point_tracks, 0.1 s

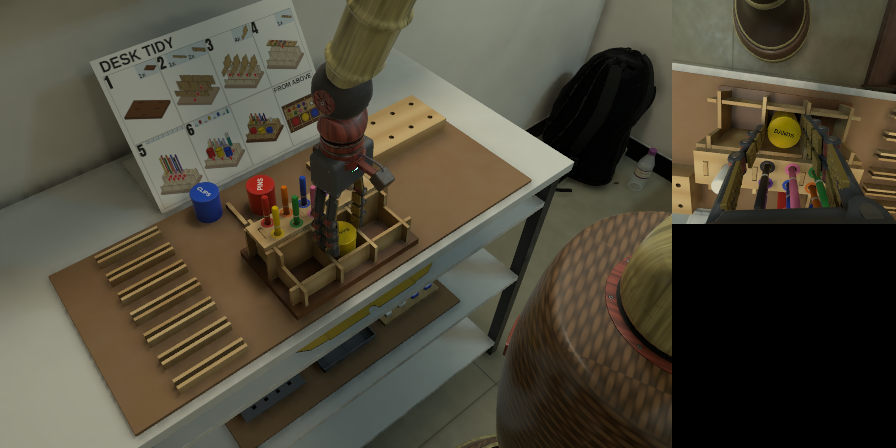R 11 9 983, 1 68 73, -67 55 -50, 60. Base. Camera 1604, -1 -68 -74
0: (341.2, 175.4, 0.895)
1: (357.1, 215.6, 1.003)
2: (325.1, 242.0, 0.963)
base: (0.000, 0.000, 0.000)

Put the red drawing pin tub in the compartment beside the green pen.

0: (339.0, 155.2, 0.869)
1: (355.6, 198.8, 0.977)
2: (322.7, 225.2, 0.937)
